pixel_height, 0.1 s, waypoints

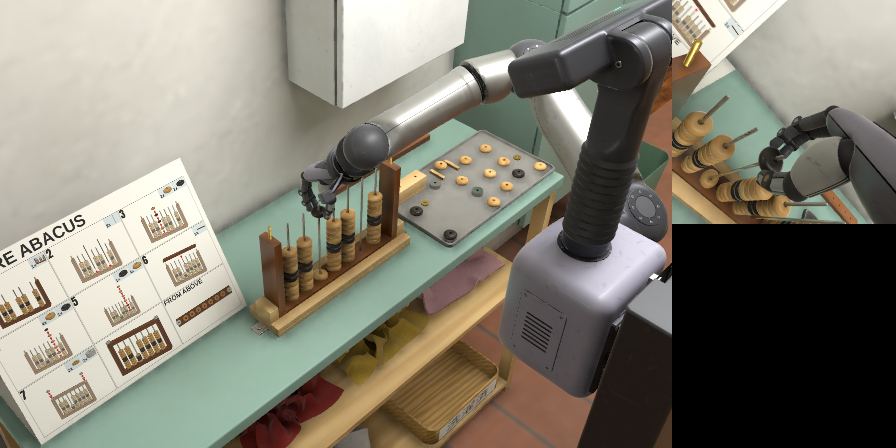R -31 891 1044, 0 100 0, -69 0 72, 23, tips 12 21 105, 20 56 106, 5 56 105, -8 35 50. Base. Camera 1086, 0 66 75, 100 0 0

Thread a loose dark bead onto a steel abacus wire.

R318202207500501500505t500497500i500504500m500504500r500500500 B500500500
